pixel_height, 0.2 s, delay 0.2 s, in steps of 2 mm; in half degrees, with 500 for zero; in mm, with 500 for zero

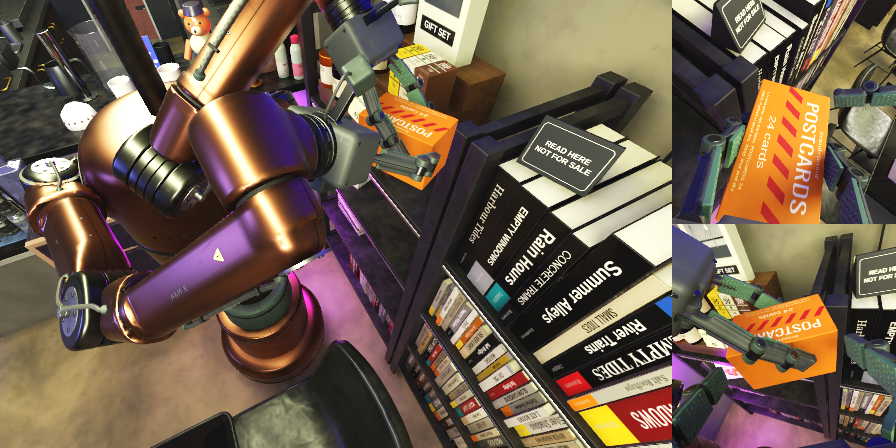R 66 298 389, 54 49 68, 78 0 -63, 138. L 111 310 418, 51 76 -40, -63 1 -78, 78. Camera 1741, -3 78 62, 100 4 0

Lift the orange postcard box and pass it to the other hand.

R399139710501501501500 L412134716500500500495
